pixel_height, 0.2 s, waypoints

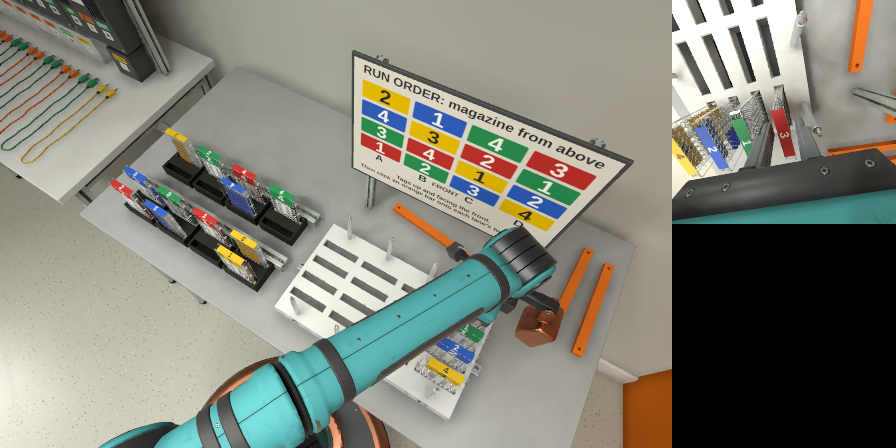R 245 778 233, 0 100 0, 54 0 84, 29. Base. Camera 905, -3 88 48, 100 3 0

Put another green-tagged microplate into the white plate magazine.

R475303148500500500500
